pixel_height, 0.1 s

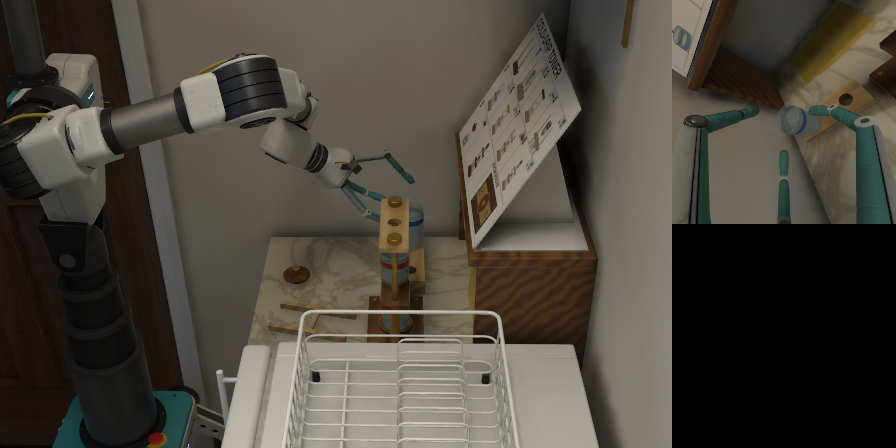R 82 975 1569, 75 62 23, -59 78 -18, 87, tips 0 -50 200, 43 25 200, -43 25 200. Base. Camera 1134, -2 55 84, 100 4 0

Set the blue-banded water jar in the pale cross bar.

R404203142500500500501t500500500i500499500m500500500 B500500500
